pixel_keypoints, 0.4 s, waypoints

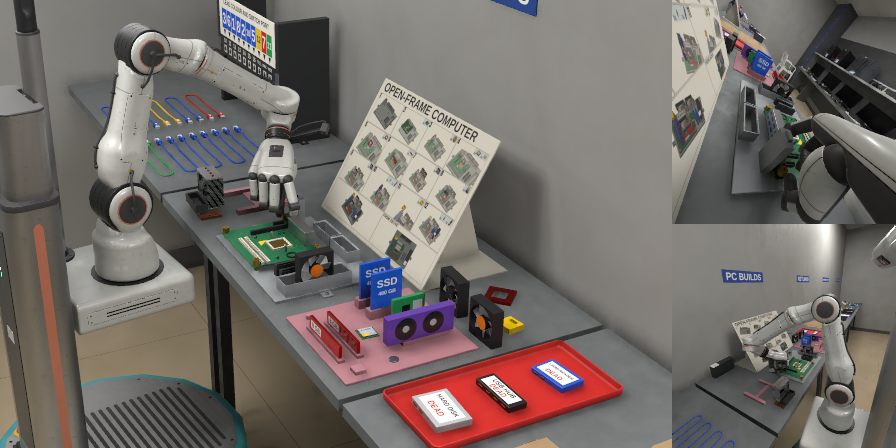R -127 -11 2540, 0 96 26, -7 26 -96, 0, tips 10 53 154, 38 78 155, 9 63 99, -14 59 88, -31 59 79. Base. Camera 1888, 0 -91 -42

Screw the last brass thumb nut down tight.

R447420500448489501447495499t510508499i493491497m500500500r500500500l500500500 B500500500
